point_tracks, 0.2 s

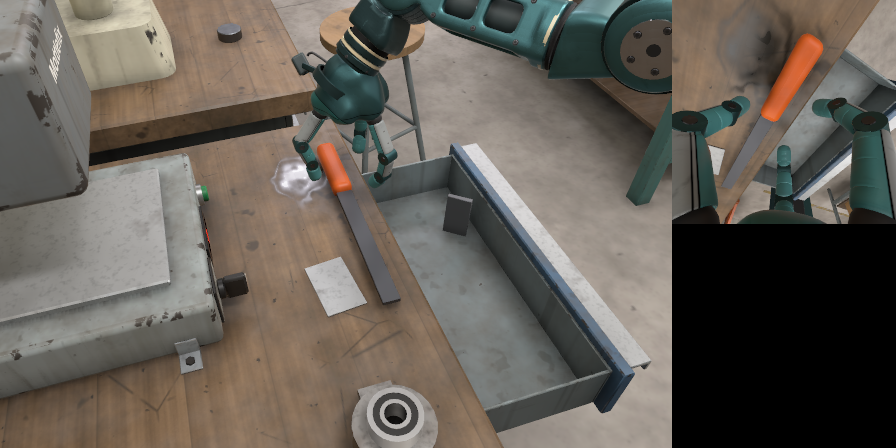R 21 -84 769, 3 71 70, 96 -21 17, 76, tips 0 -51 152, 39 22 152, -37 22 152. Camera 530, -3 -71 -71
0: (349.4, 86.6, 0.685)
1: (316.9, 169.4, 0.761)
2: (383.0, 156.3, 0.778)
3: (0.000, -0.051, 0.152)
4: (0.039, 0.022, 0.152)
5: (-0.037, 0.022, 0.152)

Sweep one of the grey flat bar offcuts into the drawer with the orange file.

0: (348.8, 63.5, 0.663)
1: (317.8, 150.8, 0.740)
2: (381.6, 138.5, 0.755)
3: (0.000, -0.046, 0.152)
4: (0.036, 0.021, 0.152)
5: (-0.036, 0.021, 0.152)
